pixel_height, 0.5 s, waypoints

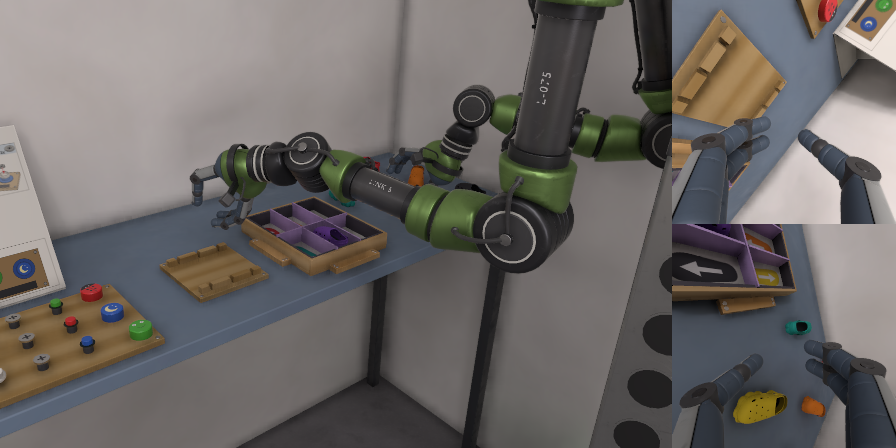R 154 494 1269, -62 60 50, -27 -77 58, 45, tips 0 -32 146, 12 30 147, -12 31 147. L -205 463 1033, -57 74 36, -77 -63 8, 30, tips 0 24 145, 12 -23 147, -12 -23 147. Base. Camera 594, 2 42 91, 100 -4 0

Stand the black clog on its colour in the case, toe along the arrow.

R436173094523440440501t500500500i500500500m500500500 L209207131500500500499t500500500i500500500m500500500 B500500500
